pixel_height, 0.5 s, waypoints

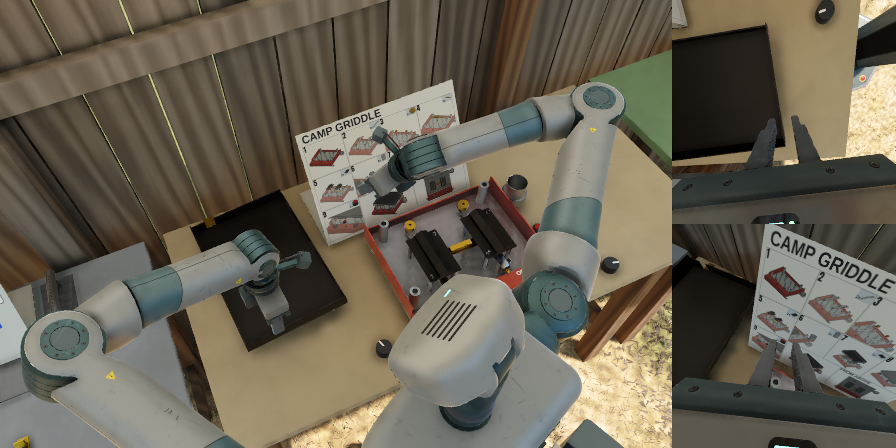R 23 1046 846, -40 82 41, 72 0 69, 26. L -184 1100 531, 0 100 0, 47 0 -88, 27. Base. Camera 1239, -4 82 58, 100 5 0

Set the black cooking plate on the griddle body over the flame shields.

R315193192486447479500 L275323111501500500500 B500500500
